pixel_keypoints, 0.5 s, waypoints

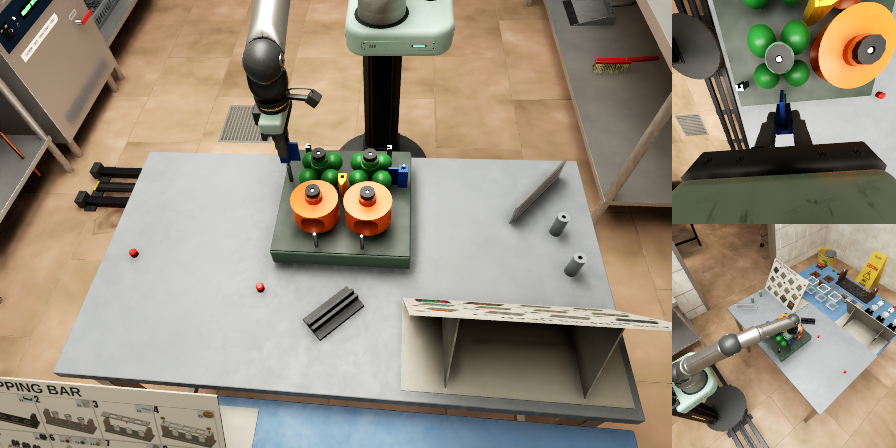R -117 -172 1028, 8 57 82, -10 82 -56, 21. Base. Camera 912, -7 -57 -82

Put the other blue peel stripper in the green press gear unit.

R439328508450381504448396510 B500500500
